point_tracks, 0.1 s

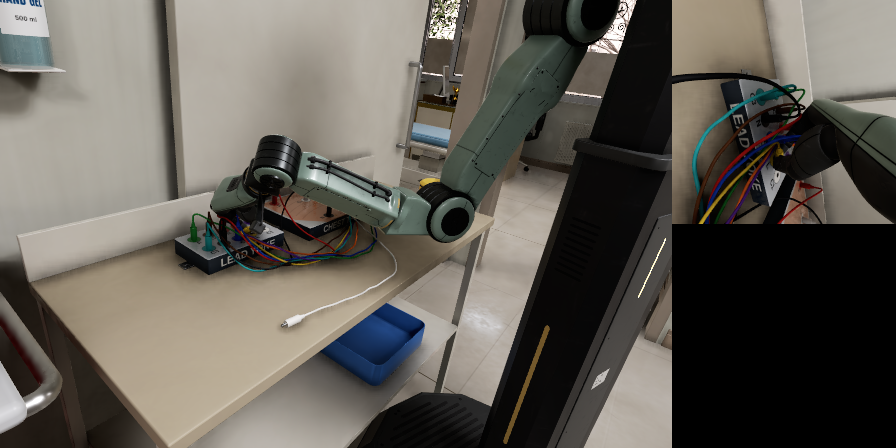R -191 5 873, 12 50 86, -95 -21 25, 0, tips 19 43 149, 21 69 151, 8 53 78, -13 50 69. Base. Camera 424, 9 -91 -40
0: (227.8, 194.2, 0.770)
1: (251.0, 226.4, 0.871)
2: (242.8, 224.5, 0.876)
3: (0.019, 0.043, 0.149)
4: (0.021, 0.069, 0.151)
5: (0.008, 0.053, 0.078)
6: (-0.013, 0.050, 0.069)
base: (0.000, 0.000, 0.000)

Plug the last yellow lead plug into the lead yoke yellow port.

0: (229.1, 192.2, 0.772)
1: (252.4, 225.5, 0.870)
2: (244.2, 223.5, 0.876)
3: (0.021, 0.058, 0.144)
4: (0.024, 0.054, 0.146)
5: (0.008, 0.054, 0.076)
6: (-0.013, 0.051, 0.068)
